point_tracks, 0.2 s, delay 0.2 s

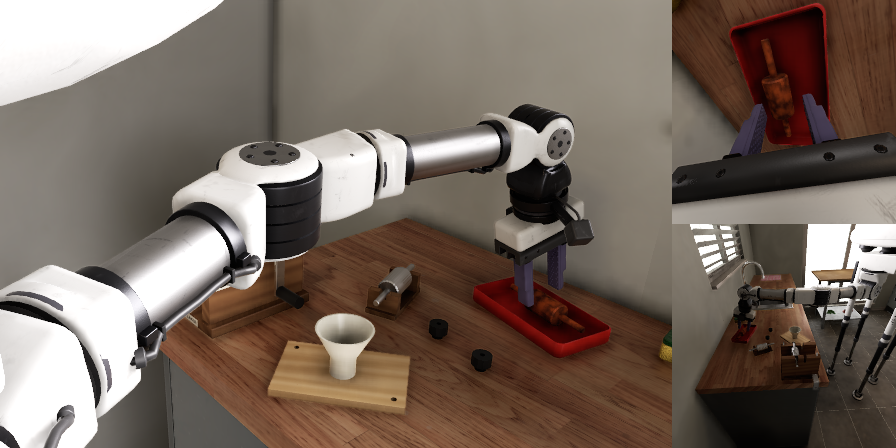R 277 86 870, 18 85 50, -85 38 -35, 44. Base. Camera 1261, 5 -92 -38
0: (538.1, 210.2, 0.811)
1: (556.9, 276.7, 0.882)
2: (522.2, 296.3, 0.859)
base: (0.000, 0.000, 0.000)

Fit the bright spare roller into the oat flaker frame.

0: (515.1, 193.3, 0.784)
1: (511.7, 246.3, 0.885)
2: (499.7, 279.5, 0.842)
